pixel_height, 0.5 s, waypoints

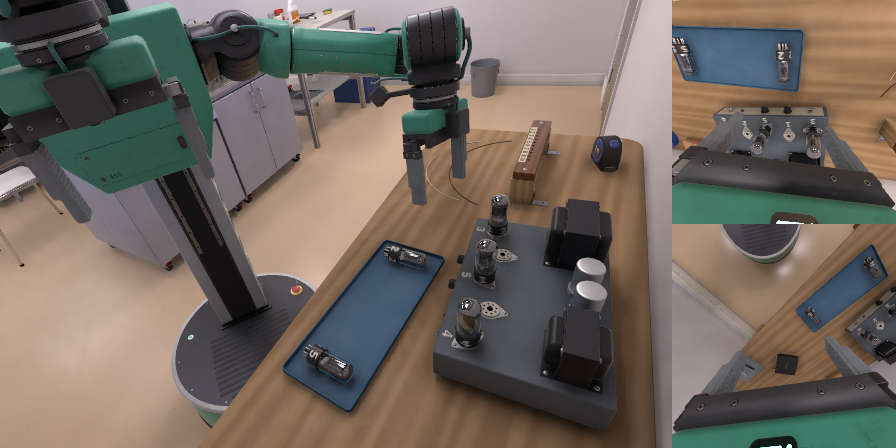R -217 153 305, 0 100 0, 92 0 40, 110. L 110 331 503, 0 97 -22, 68 16 72, 110. Camera 506, -11 60 79, 98 18 0

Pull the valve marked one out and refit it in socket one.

R143185353500500500500 L471209180496495470500
